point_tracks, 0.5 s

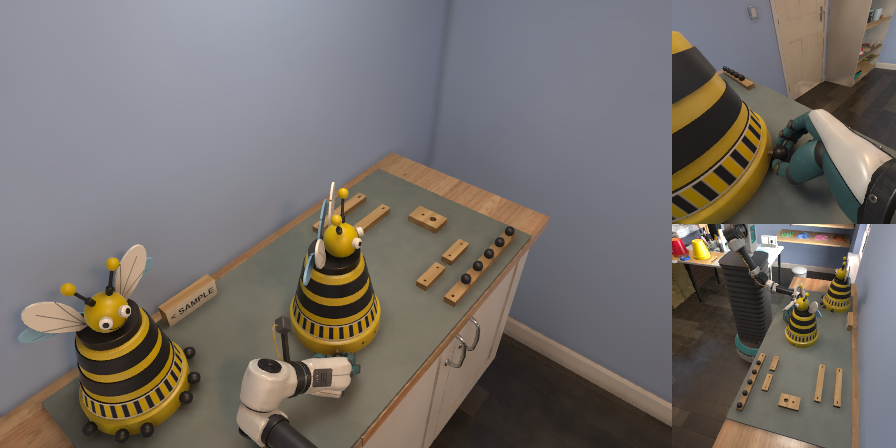R 4 287 1058, 13 7 99, 99 7 -14, 20, tips 14 28 124, 24 62 125, 5 63 125, -10 43 56, -22 41 51. Base. Camera 928, -1 -77 -63
0: (328.7, 370.5, 0.939)
1: (327.6, 357.1, 1.061)
2: (346.0, 359.1, 1.055)
3: (0.014, 0.028, 0.124)
4: (0.024, 0.062, 0.125)
5: (0.005, 0.063, 0.125)
6: (-0.010, 0.043, 0.056)
7: (-0.022, 0.041, 0.051)
base: (0.000, 0.000, 0.000)

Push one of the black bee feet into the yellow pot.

0: (328.7, 365.5, 0.948)
1: (330.9, 353.2, 1.068)
2: (342.4, 354.4, 1.065)
3: (0.015, 0.037, 0.121)
4: (0.023, 0.058, 0.124)
5: (0.005, 0.057, 0.123)
